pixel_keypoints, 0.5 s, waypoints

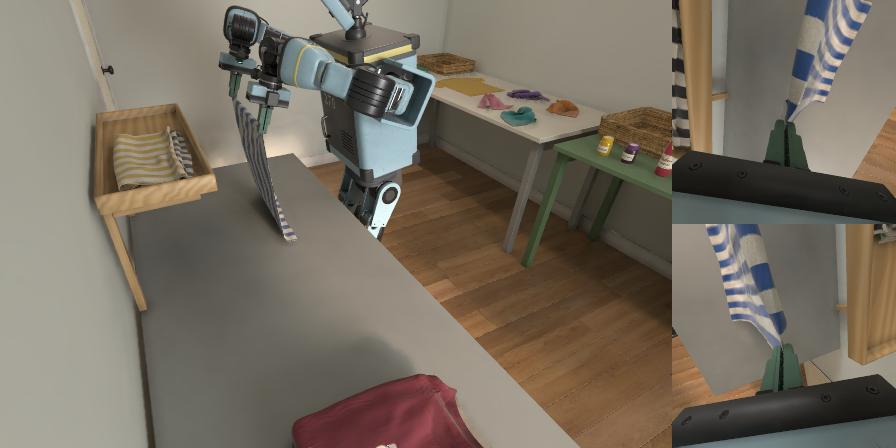R -352 -447 1368, -26 86 43, -85 0 -52, 2. L -211 -273 1145, -26 86 43, 86 1 50, 2. Base. Camera 1611, 0 -83 -56

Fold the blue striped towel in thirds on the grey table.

R391231473387287471384286475 L421272468415338466410337470 B500500500
